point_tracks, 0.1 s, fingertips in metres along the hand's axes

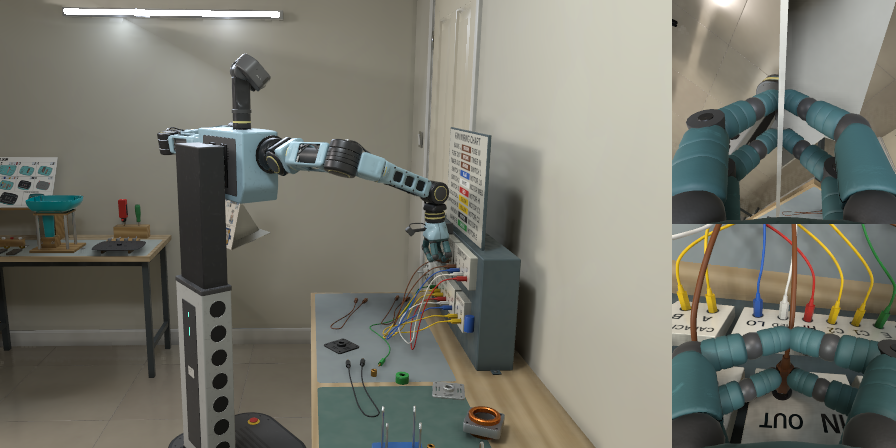R 304 121 1800, 8 97 22, -16 -21 97, 0, tips 19 -1 108, 19 10 107, -19 10 109, -19 -10 109. L -472 -188 2568, -21 98 5, 77 13 62, 0, tips 19 4 129, 19 -9 129, -19 -9 130, -19 3 129. Base. Camera 713, 1 -98 -21
0: (434.4, 224.6, 1.773)
1: (437.2, 264.3, 1.790)
2: (435.1, 262.5, 1.809)
3 thumb: (0.019, -0.001, 0.108)
4 index: (0.019, 0.010, 0.107)
5 middle: (-0.019, 0.010, 0.109)
6 ring: (-0.019, -0.010, 0.109)
10: (230.6, 151.8, 2.562)
11: (227.1, 179.7, 2.574)
12: (223.0, 178.9, 2.561)
13 thumb: (0.019, 0.004, 0.129)
14 index: (0.019, -0.009, 0.129)
15 middle: (-0.019, -0.009, 0.130)
16 ring: (-0.019, 0.003, 0.129)
base: (0.000, 0.000, 0.000)

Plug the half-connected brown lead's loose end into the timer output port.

0: (435.1, 224.7, 1.773)
1: (437.9, 264.4, 1.790)
2: (435.7, 262.6, 1.809)
3 thumb: (0.019, 0.004, 0.104)
4 index: (0.019, 0.004, 0.103)
5 middle: (-0.019, 0.000, 0.102)
6 ring: (-0.019, 0.001, 0.101)
10: (230.8, 151.6, 2.561)
11: (227.2, 179.5, 2.574)
12: (223.1, 178.7, 2.561)
13 thumb: (0.018, -0.014, 0.119)
14 index: (0.019, 0.024, 0.104)
15 middle: (-0.019, 0.029, 0.099)
16 ring: (-0.018, -0.031, 0.102)
